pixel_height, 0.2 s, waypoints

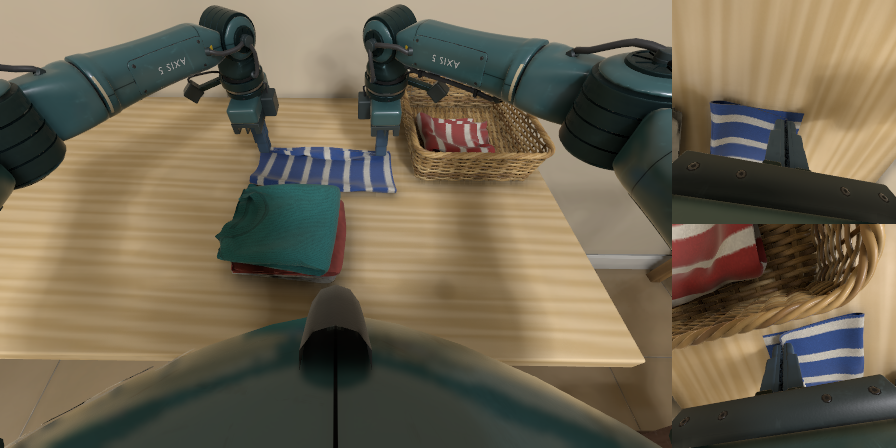R 88 395 499, 5 100 5, -5 6 -100, 2. L -142 396 511, 6 100 7, 4 -8 100, 2. Base. Head 0 52. Camera 426, 0 79 62, 100 0 0

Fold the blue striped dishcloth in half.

R380150023500500500498 L264147022500500500503 B500500500 E501500
